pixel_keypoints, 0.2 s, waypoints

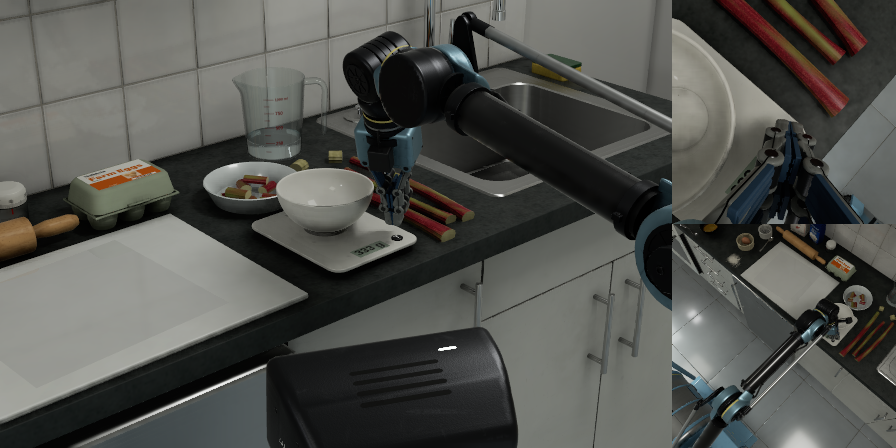R 91 -26 1681, 12 74 66, 93 14 -34, 0. Camera 766, -1 -90 -43

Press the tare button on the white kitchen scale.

R553381503
